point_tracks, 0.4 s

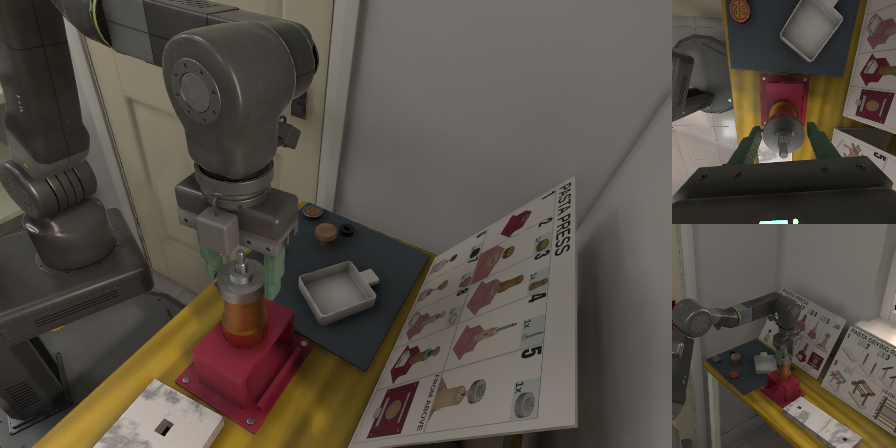R -107 60 431, -11 77 63, 93 30 -21, 65. Base. Camera 515, 11 -77 -63
0: (235.9, 189.5, 0.356)
1: (210.6, 263.4, 0.440)
2: (275.2, 287.6, 0.423)
base: (0.000, 0.000, 0.000)

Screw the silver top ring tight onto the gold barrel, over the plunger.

0: (235.4, 189.7, 0.355)
1: (224.6, 269.2, 0.436)
2: (258.8, 282.0, 0.426)
